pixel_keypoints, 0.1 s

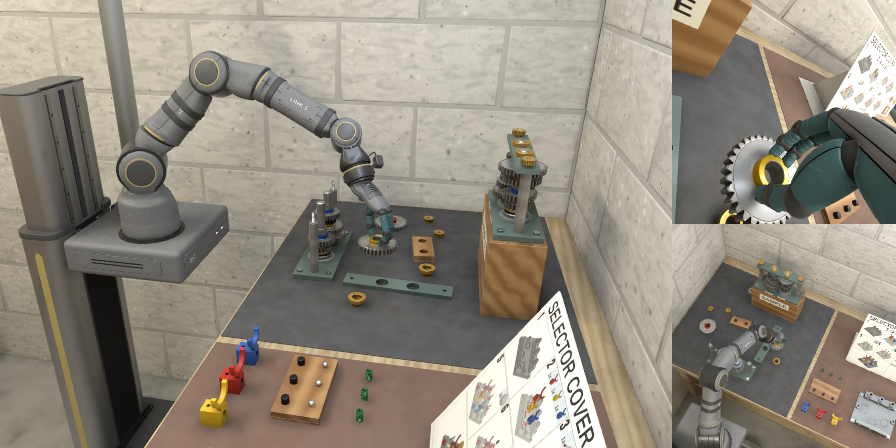R 85 26 1165, 0 91 41, 50 35 -79, 26, tips 13 20 104, 22 58 106, 6 59 105. Base. Camera 1478, 0 -91 -41

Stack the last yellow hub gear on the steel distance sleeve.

R522404534517481528525488539t504534484i496481493m498483492
